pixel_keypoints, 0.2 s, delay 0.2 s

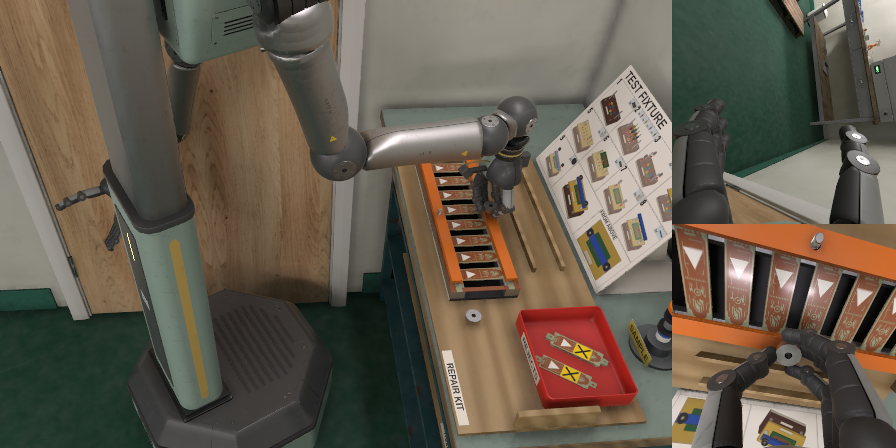R 330 -37 1444, -4 71 71, -37 -67 65, 22, tips 0 -16 144, 23 7 143, 0 24 147, -23 6 143. L -598 1 1643, -66 75 -10, -61 -60 -52, 126, tips 0 76 145, 23 -74 147, 0 -74 147, -23 -74 147. Base. Camera 1845, 3 -70 -71

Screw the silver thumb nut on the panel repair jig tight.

R664408500649478504655467497t500516493i500498499m500483495r500499499 L287444500 B500500500
